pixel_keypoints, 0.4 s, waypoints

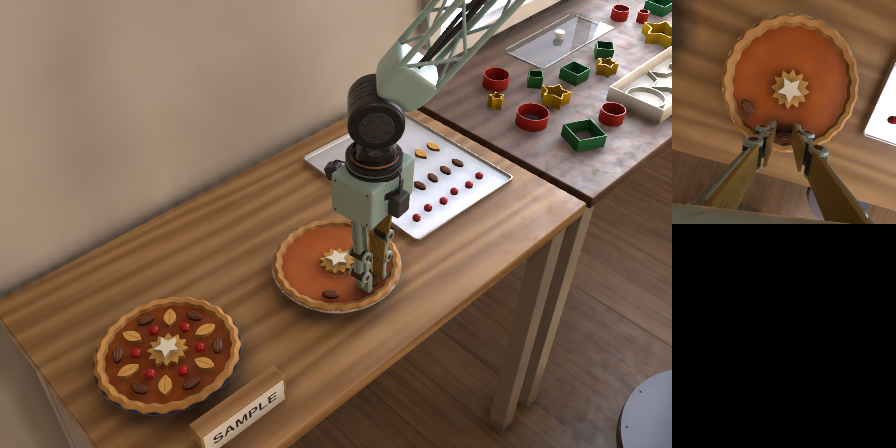R 62 85 1304, 1 74 67, 62 -53 58, 30. Camera 998, -1 -74 -67

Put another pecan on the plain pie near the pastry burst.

R535489495523580492543549499
